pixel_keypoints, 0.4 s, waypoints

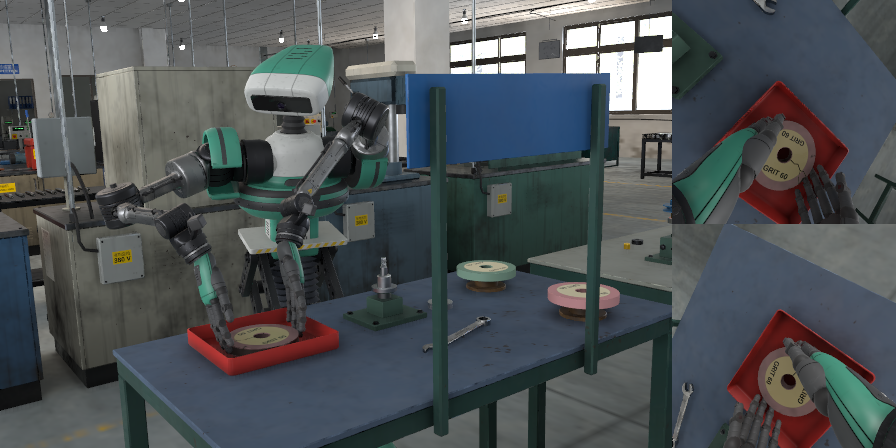R -166 154 1352, 88 35 32, -23 91 -35, 29, tips 55 104 75, 27 144 97, 5 152 103, -18 145 97, -39 121 88. L -149 154 1373, -68 58 -44, -62 -78 -8, 29, tips 56 -104 75, 27 -143 97, 6 -152 103, -17 -143 99, -40 -123 85. Base. Camera 475, -4 -98 -17

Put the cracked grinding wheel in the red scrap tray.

R357592498416601497413623503t500500500i500500499m497481515r504473521l499502497 L473559503425597503433616501t501500500i500500500m495525520r506517514l500500500 B500500500
